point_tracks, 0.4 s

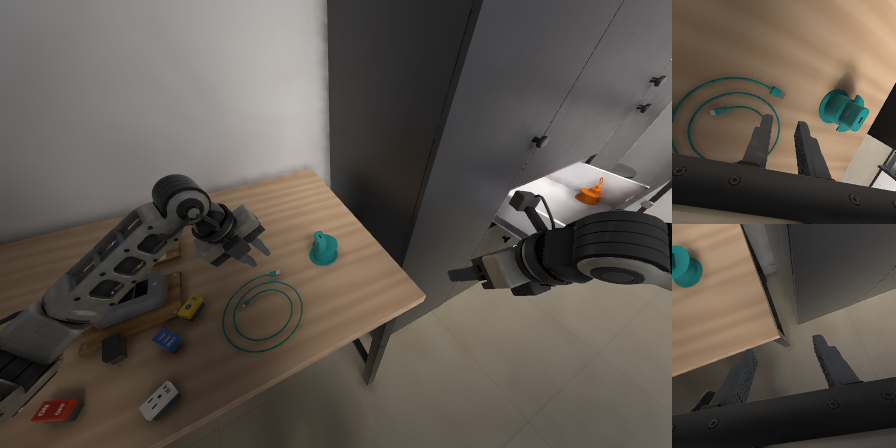R 252 85 436, -17 30 94, 94 -22 24, 64. L -172 70 516, 26 51 82, 77 -63 14, 26. Base. Head 6 42. Camera 625, 0 -74 -67
0: (532.9, 259.2, 0.324)
1: (452.1, 275.2, 0.426)
2: (488.2, 263.0, 0.446)
10: (220.9, 228.2, 0.418)
11: (265.4, 248.1, 0.519)
12: (248.4, 261.6, 0.513)
base: (0.000, 0.000, 0.000)
head: (0.098, 0.733)

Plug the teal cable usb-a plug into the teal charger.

10: (229.0, 226.5, 0.442)
11: (266.8, 247.6, 0.546)
12: (255.1, 264.6, 0.526)
head: (0.097, 0.733)
